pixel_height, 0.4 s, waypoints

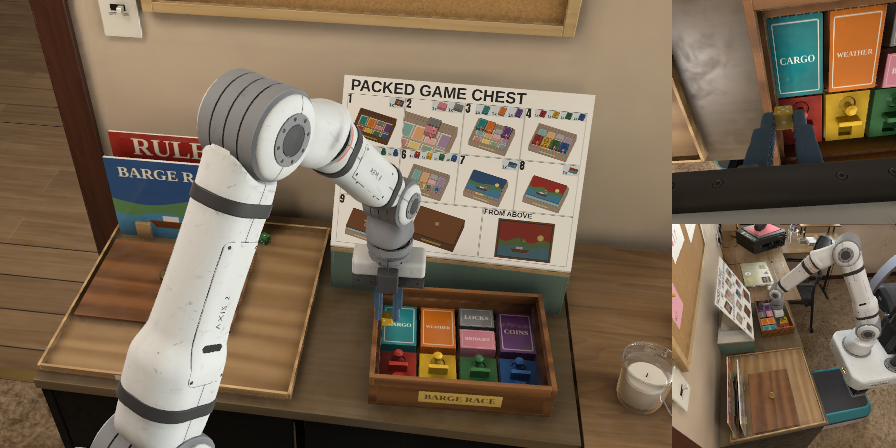R 79 902 862, 1 100 -6, 99 -2 -11, 17. Base. Camera 1007, 0 64 77, 100 0 0

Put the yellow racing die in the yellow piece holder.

R429349085499499501483 B500500500
